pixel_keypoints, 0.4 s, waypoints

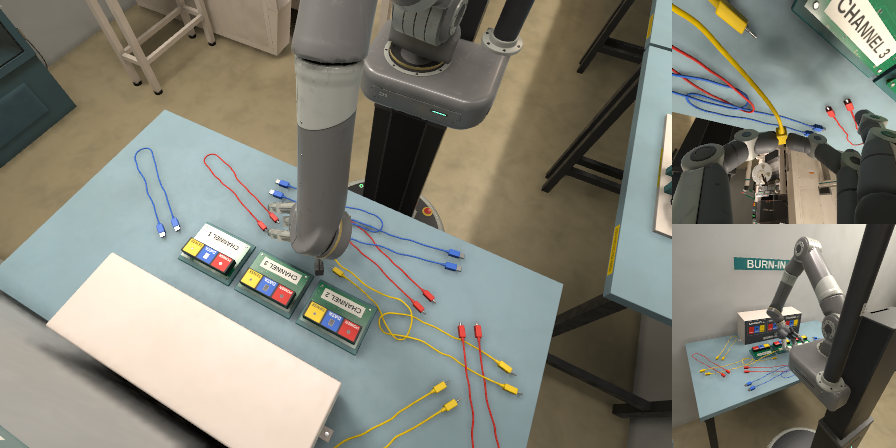R -51 -9 858, -9 -7 99, -100 0 -9, 8, tips 0 -19 158, 30 100 174, 0 12 160, -30 99 174. Base. Camera 839, 1 -49 -87

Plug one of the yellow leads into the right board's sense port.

R464474477464469479456474479t500512494i500498501m500483490r500496503 B500500499
